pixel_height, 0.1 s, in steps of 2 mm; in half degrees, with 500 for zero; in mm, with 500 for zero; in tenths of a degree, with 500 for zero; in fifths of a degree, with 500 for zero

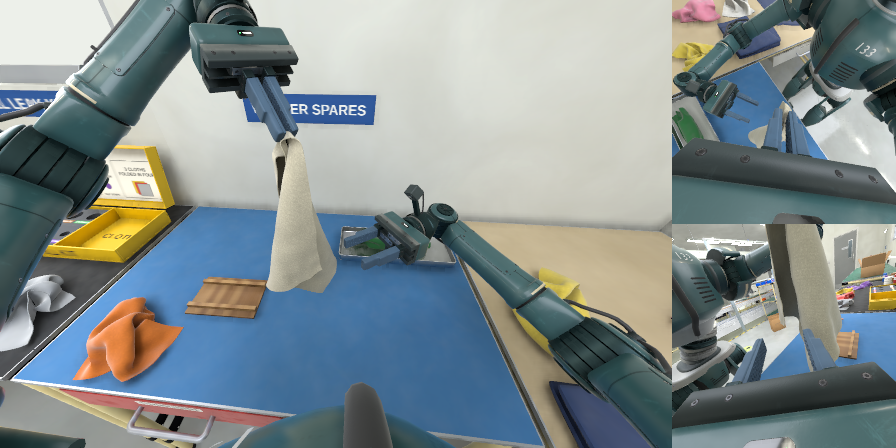R 42 294 302, -89 1 -46, -46 0 89, 52. L -66 73 294, 46 71 -53, -76 1 -65, 7. Base. Head 6 37. Camera 1298, 0 60 80, 100 0 0

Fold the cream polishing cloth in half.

R357251503499498501497 L282128612500503500499 B500500500 E500501
